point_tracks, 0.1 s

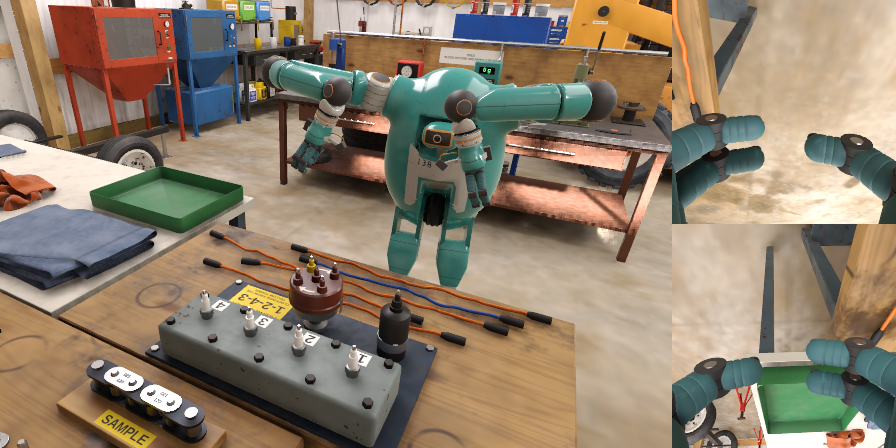R -90 -156 1209, -40 75 52, -40 37 -84, 27, tips 0 -23 130, 12 22 131, -12 22 131. L 350 -49 1028, 31 90 30, 33 -40 86, 25, tips 0 22 129, 12 -20 130, -12 -20 130. Base. Camera 576, 4 -89 -44
0: (319.3, 130.1, 1.146)
1: (306.7, 164.9, 1.229)
2: (298.9, 169.4, 1.189)
3: (0.000, -0.023, 0.130)
4: (0.012, 0.022, 0.131)
5: (-0.012, 0.022, 0.131)
10: (471.0, 154.3, 0.992)
11: (482.2, 198.9, 1.048)
12: (481.6, 205.7, 1.009)
13: (0.000, 0.022, 0.129)
14: (0.012, -0.020, 0.130)
15: (-0.012, -0.020, 0.130)
base: (0.000, 0.000, 0.000)

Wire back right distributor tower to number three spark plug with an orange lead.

0: (319.1, 135.0, 1.151)
1: (305.7, 168.1, 1.236)
2: (298.0, 173.1, 1.197)
3: (0.000, -0.022, 0.130)
10: (466.7, 158.2, 0.999)
11: (480.5, 201.3, 1.054)
12: (479.7, 208.7, 1.013)
13: (0.000, 0.023, 0.129)
14: (0.012, -0.021, 0.130)
15: (-0.012, -0.021, 0.130)
